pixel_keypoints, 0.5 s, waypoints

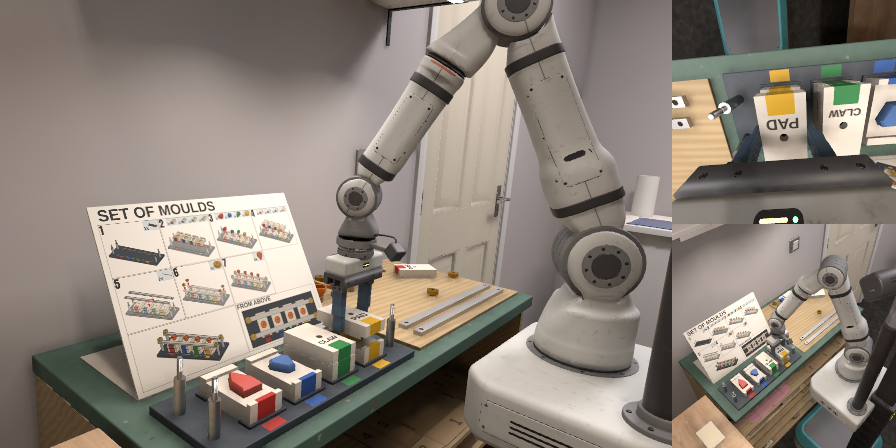R 26 171 896, -6 98 18, -64 10 -76, 58. Base. Camera 1286, 6 -98 -18

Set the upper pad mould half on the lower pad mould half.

R519547501526636499502651504 B500500500
